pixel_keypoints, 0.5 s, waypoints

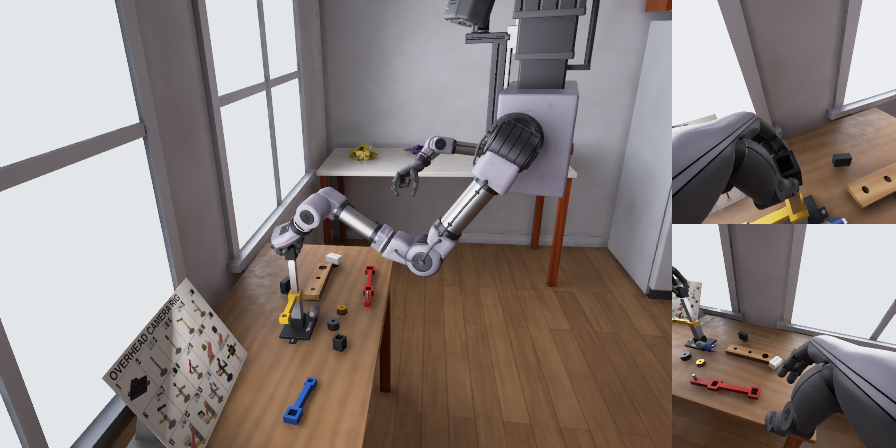R 271 -121 1839, -8 99 -8, -97 -5 25, 48, tips 15 16 124, 23 78 126, 5 79 125, -11 40 66, -27 38 59. L -137 78 1422, 12 66 75, 98 4 -19, 26, tips 15 -27 124, 22 -68 125, 5 -68 125, -12 -43 56, -28 -40 51. Base. Camera 897, -5 -92 -38

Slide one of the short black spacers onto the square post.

R570408500578453499558452501t500500500i501500500r500500499l500500500 L448528519461564519451564517t504470489i499516495m500515494r500500500l500500500 B500500500
